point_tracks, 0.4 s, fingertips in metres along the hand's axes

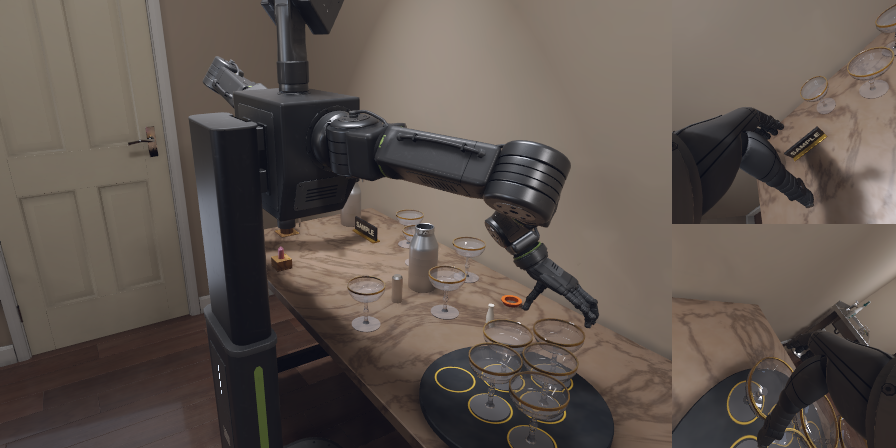R 435 175 971, 8 94 32, 83 11 -54, 81, tips 6 -19 98, 19 97 100, 2 101 97, -13 96 99, -26 103 73. L 12 -141 1622, 2 94 35, -87 19 -45, 81, tips 13 10 103, 18 -89 104, 3 -90 105, -11 -90 102, -24 -88 86. Base. Camera 675, -2 -94 -35
0: (561.0, 255.7, 0.933)
1: (530.1, 306.9, 0.999)
2: (585.3, 317.8, 0.944)
3 thumb: (0.006, -0.019, 0.098)
4 index: (0.019, 0.097, 0.100)
5 middle: (0.002, 0.101, 0.097)
6 ring: (-0.013, 0.096, 0.099)
7 little: (-0.026, 0.103, 0.073)
10: (338.0, 143.6, 1.580)
11: (325.0, 182.2, 1.599)
12: (351.7, 177.7, 1.645)
13 thumb: (0.013, 0.010, 0.103)
14 index: (0.018, -0.089, 0.104)
15 middle: (0.003, -0.090, 0.105)
16 ring: (-0.011, -0.090, 0.102)
17 little: (-0.024, -0.088, 0.086)
base: (0.000, 0.000, 0.000)

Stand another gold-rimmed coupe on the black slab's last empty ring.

0: (545.3, 225.1, 0.978)
1: (516.0, 278.7, 1.033)
2: (568.6, 280.8, 1.005)
3 thumb: (0.013, -0.021, 0.098)
4 index: (0.018, 0.101, 0.098)
5 middle: (0.003, 0.100, 0.099)
6 ring: (-0.011, 0.100, 0.097)
7 little: (-0.025, 0.102, 0.074)
10: (338.0, 143.6, 1.580)
11: (325.0, 182.2, 1.600)
12: (351.7, 177.7, 1.645)
